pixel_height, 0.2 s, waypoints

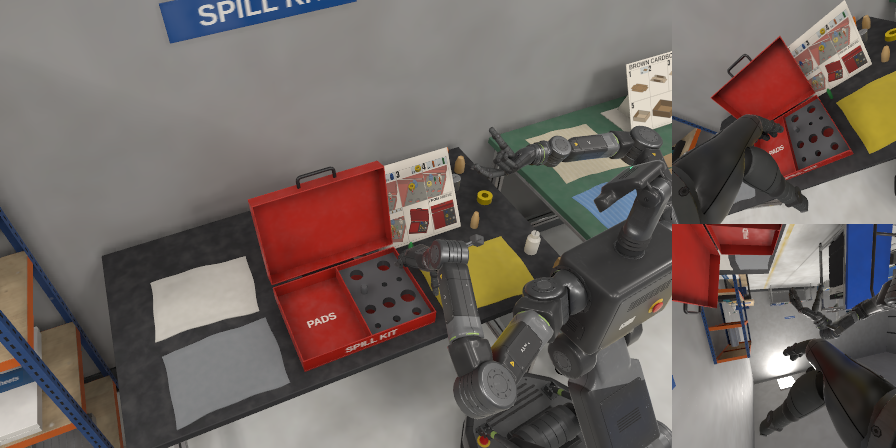R 361 961 1210, -82 -55 16, -45 45 -77, 96, tips 15 -12 123, 24 105 124, 6 106 125, -10 40 66, -21 39 60. L 169 1148 922, 0 100 0, 49 0 -87, 96, tips 15 12 123, 21 -106 124, 4 -106 125, -13 -107 122, -28 -104 102. Base. Camera 1484, -4 71 70, 100 5 0

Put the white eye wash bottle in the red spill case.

R485145473420523489500t500500500i500500500m500500500r500500501l501500501 L421275337500500500500
